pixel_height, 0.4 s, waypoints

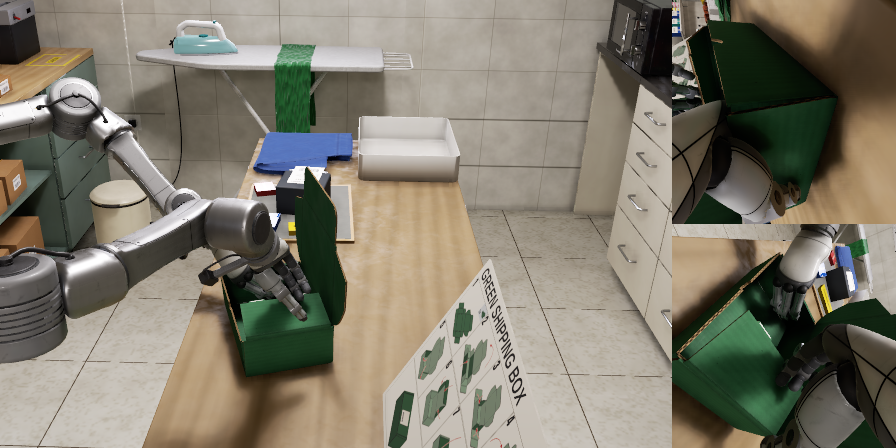R -63 672 1056, 52 86 -3, -17 14 98, 54, tips 13 15 134, 24 83 135, 6 87 135, -11 87 131. L -118 763 1270, 74 60 31, -32 -10 94, 4, tips 17 -40 133, 25 -60 134, 6 -60 135, -11 -60 130. Base. Camera 792, 0 44 90, 100 -1 0

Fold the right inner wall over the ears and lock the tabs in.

R295318087500500500503t501501500i501507500m500500500r500499500 L274289020502500496496t503471486i497514494m499509495r500502499 B500500500
